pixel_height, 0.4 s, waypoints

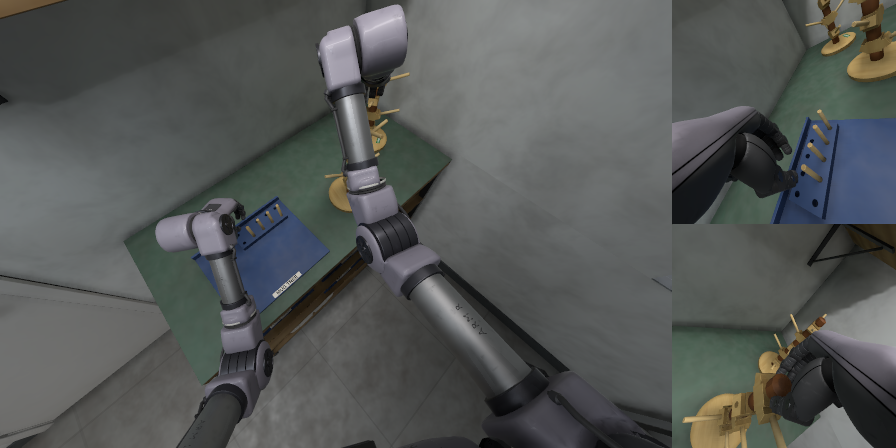R 58 375 504, 0 100 2, 7 -1 100, 24, tips 14 26 124, 22 66 126, 5 64 124, -12 42 56, -28 41 50. L -295 608 307, 0 100 7, -4 7 -100, 23, tips 15 -28 125, 22 -65 125, 5 -66 125, -11 -40 66, -27 -37 59. Base. Camera 753, 0 90 44, 100 0 0

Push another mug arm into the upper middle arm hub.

R358113367499500500485t504529490i498480493m500488496r500500500l500500500 L245227104500500500499t500499500i500501500r500500500l499500499 B500500500
